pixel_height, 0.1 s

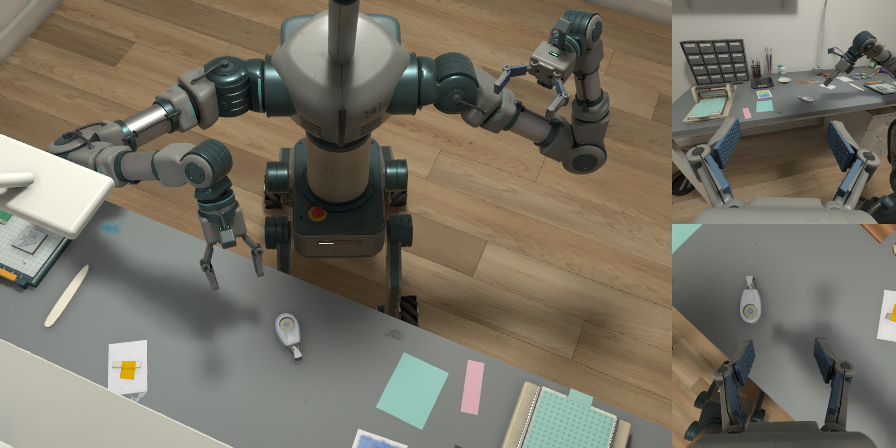R -171 1246 710, 17 86 -49, -94 0 -34, 70. L 343 1106 995, -60 7 -80, -79 6 60, 96. Base. Camera 1361, 0 84 55, 100 0 0

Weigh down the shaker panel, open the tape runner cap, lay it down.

R237274116500500500500 L522101254500500500500 B520541501
